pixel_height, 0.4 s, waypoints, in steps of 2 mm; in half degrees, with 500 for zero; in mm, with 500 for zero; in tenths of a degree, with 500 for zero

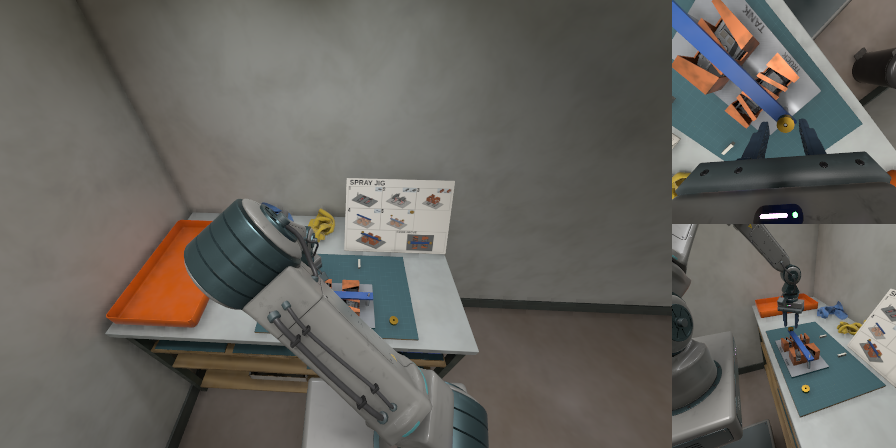R -95 680 429, 0 100 0, -66 0 -75, 42. Base. Camera 1594, 0 69 73, 100 0 0

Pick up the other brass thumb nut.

R318282476500431500506 B500500500
